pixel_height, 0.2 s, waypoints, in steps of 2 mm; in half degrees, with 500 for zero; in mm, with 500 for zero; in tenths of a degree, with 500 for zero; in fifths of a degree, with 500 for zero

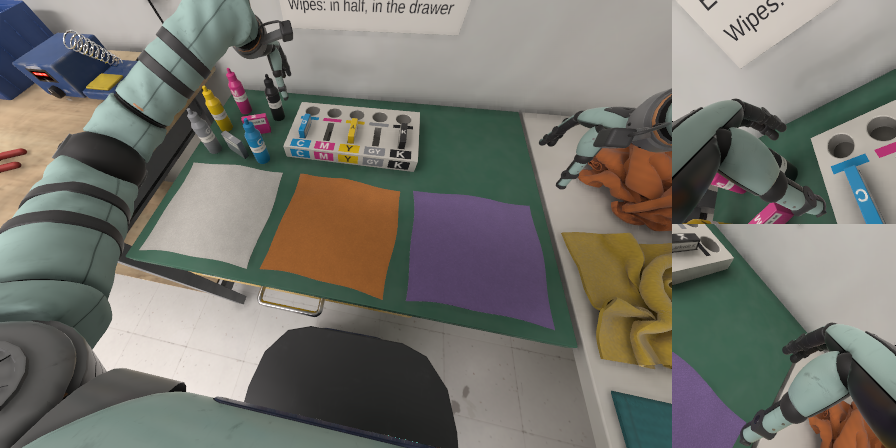R 354 298 267, 0 100 0, 17 0 99, 81, tips 13 -8 104, 18 86 105, 3 86 106. L -131 304 528, 19 98 1, 7 0 -100, 76, tips 13 5 104, 18 -83 105, 4 -83 105. Base. Head 10 48. Camera 1240, -4 89 46, 100 4 0

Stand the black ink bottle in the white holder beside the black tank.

R555159471500500500499t500500500i500500500m500500500 L268069470506467475499t500500500i500500500m500500500
